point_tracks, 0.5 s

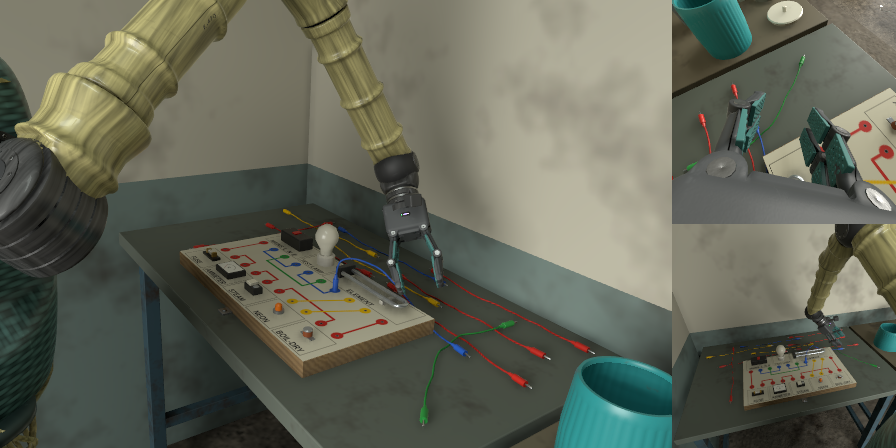R 149 99 1063, 13 91 -39, -97 21 16, 57. Base. Camera 566, 5 -94 -33
0: (405.8, 217.6, 1.110)
1: (439.1, 273.9, 1.057)
2: (396.6, 282.2, 1.069)
base: (0.000, 0.000, 0.000)

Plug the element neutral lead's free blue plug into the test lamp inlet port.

0: (420.4, 264.8, 1.102)
1: (474.8, 307.4, 1.046)
2: (435.4, 328.0, 1.035)
